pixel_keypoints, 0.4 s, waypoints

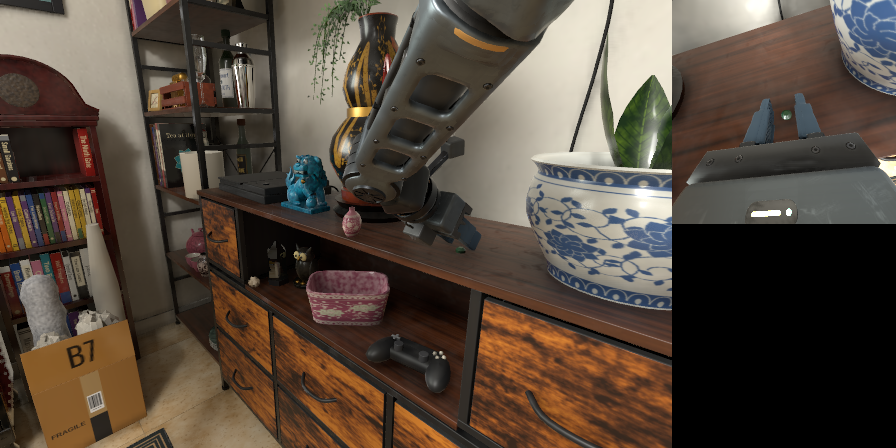R 201 20 553, 68 40 61, 58 22 -79, 31. Camera 450, -1 -96 -27

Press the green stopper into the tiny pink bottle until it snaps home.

R584482510611522505636533512
